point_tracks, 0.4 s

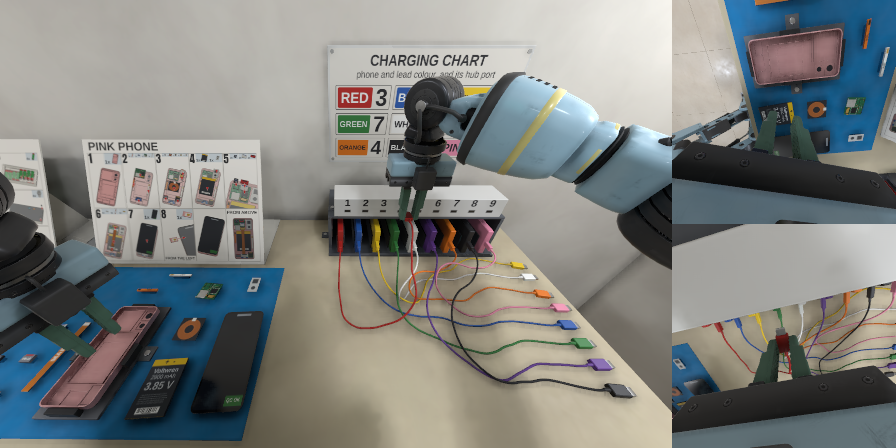R 154 -23 475, 0 80 60, 100 0 0, 16. L -320 149 299, 0 80 60, 34 -57 75, 21. Base. Head 0 37. Camera 426, 0 -80 -61
0: (420.3, 156.6, 0.403)
1: (399.2, 212.1, 0.475)
2: (416.1, 212.0, 0.475)
10: (18.6, 275.9, 0.226)
11: (111.7, 321.3, 0.314)
12: (76.6, 350.1, 0.283)
base: (0.000, 0.000, 0.000)
head: (0.000, 0.650)

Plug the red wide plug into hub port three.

0: (397.7, 162.3, 0.420)
1: (384.2, 215.0, 0.492)
2: (393.3, 215.0, 0.492)
10: (18.7, 276.2, 0.226)
11: (111.7, 321.5, 0.314)
12: (76.6, 350.4, 0.283)
